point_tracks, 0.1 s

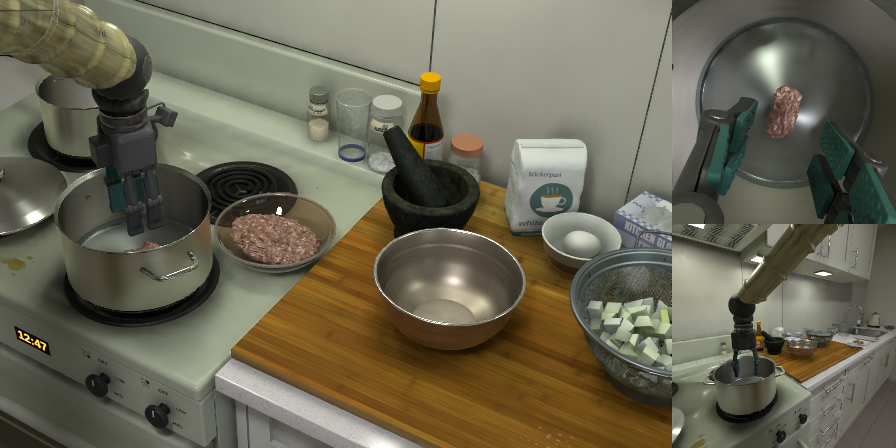R -289 -22 1426, -2 80 60, 53 52 -67, 55. Camera 964, 2 -80 -60
0: (125.8, 137.4, 1.353)
1: (124.6, 195.0, 1.451)
2: (144.9, 221.5, 1.401)

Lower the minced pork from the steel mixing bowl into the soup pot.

0: (121.8, 104.8, 1.323)
1: (120.8, 166.0, 1.420)
2: (141.4, 191.9, 1.370)
